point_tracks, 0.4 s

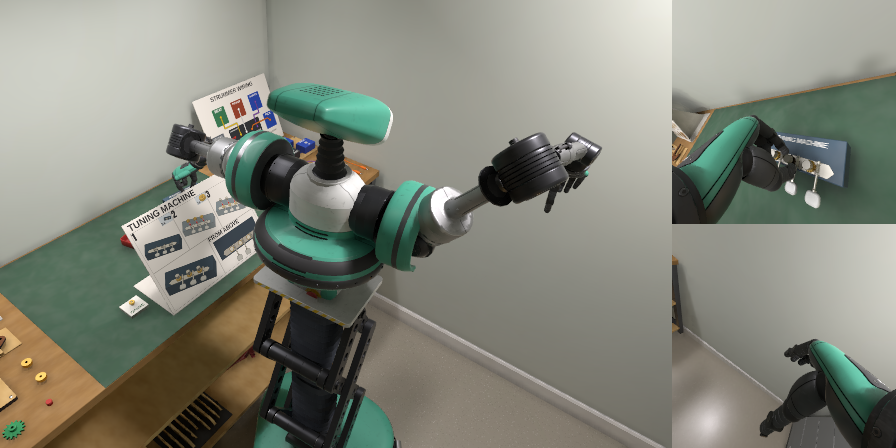R 563 -70 1210, -5 78 62, 50 -52 69, 96, tips 15 -12 123, 21 106 124, 4 106 125, -13 107 122, -28 104 102. L -572 -131 1779, -6 79 61, 100 0 9, 7, tips 15 -32 124, 16 -62 125, 6 -45 62, -10 -43 56, -22 -42 51. Base. Camera 1092, 5 -78 -62
0: (567.7, 156.0, 1.135)
1: (547.0, 207.1, 1.170)
2: (554.9, 185.8, 1.250)
3: (0.015, -0.012, 0.123)
4: (0.021, 0.106, 0.124)
5: (0.004, 0.106, 0.125)
6: (-0.013, 0.107, 0.122)
7: (-0.028, 0.104, 0.102)
10: (181.1, 161.7, 1.705)
11: (189.2, 188.9, 1.780)
12: (182.0, 188.8, 1.777)
13: (0.015, -0.032, 0.124)
14: (0.016, -0.062, 0.125)
15: (0.006, -0.045, 0.062)
16: (-0.010, -0.043, 0.056)
17: (-0.022, -0.042, 0.051)
base: (0.000, 0.000, 0.000)

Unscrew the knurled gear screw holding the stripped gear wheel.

0: (567.9, 156.1, 1.135)
1: (547.2, 207.3, 1.170)
2: (555.1, 185.9, 1.250)
10: (180.4, 161.7, 1.703)
11: (187.2, 190.4, 1.770)
12: (183.4, 187.5, 1.784)
15: (0.006, -0.043, 0.069)
16: (-0.010, -0.041, 0.061)
17: (-0.021, -0.040, 0.055)
